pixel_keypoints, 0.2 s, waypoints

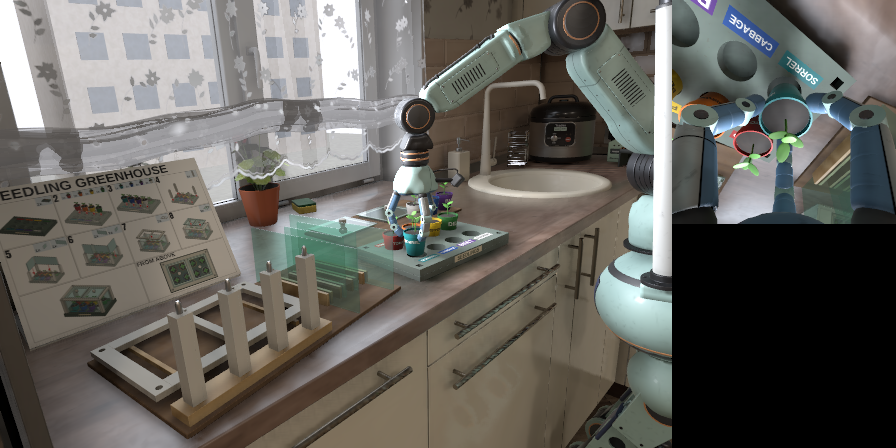R 178 16 1011, 6 96 28, -72 24 -65, 45, tips 0 -29 146, 27 16 146, -27 16 146. Base. Camera 397, -7 -96 -28

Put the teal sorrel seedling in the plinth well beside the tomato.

R578439504586514499572523509t500508497i488494496m511494496 B500500500
